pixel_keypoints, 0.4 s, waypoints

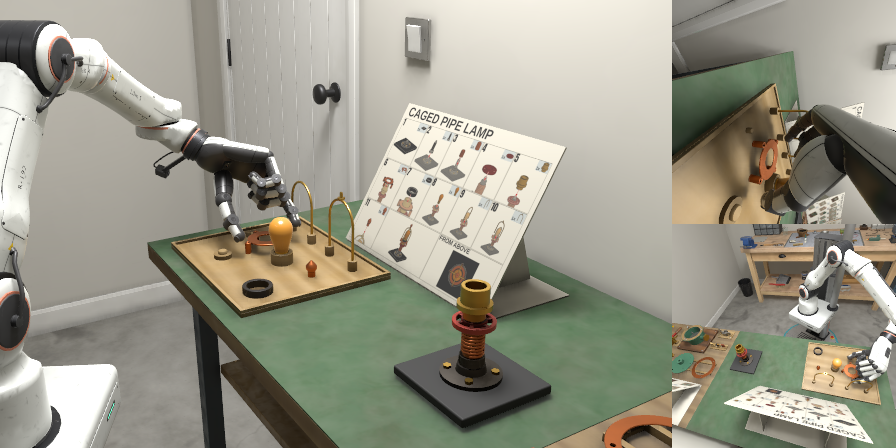R -134 2 1437, 41 86 -28, 81 -21 55, 71, tips 21 4 177, 21 129 178, 9 62 106, -14 57 93, -30 55 85. Camera 554, -1 -94 -35

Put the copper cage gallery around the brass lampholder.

R406441509410525510447511508t500501500i500500500m500500500l500500500
